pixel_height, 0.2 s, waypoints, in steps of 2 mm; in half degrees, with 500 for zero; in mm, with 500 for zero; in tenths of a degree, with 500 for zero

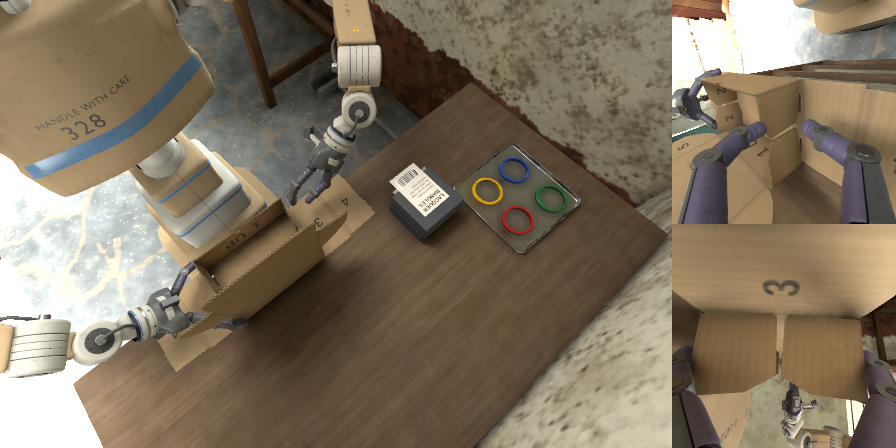R -271 724 138, 61 61 50, -64 0 77, 126, tips 0 -90 136, 0 81 142. L -98 689 330, -53 69 -49, 56 72 41, 35, tips 0 26 146, 0 -25 146. Base. Camera 1585, -3 93 36, 100 3 0

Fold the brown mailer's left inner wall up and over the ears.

R220286431500500500500t500512506i500484506 L311177441488498499501t500500500i500499500 B500500500
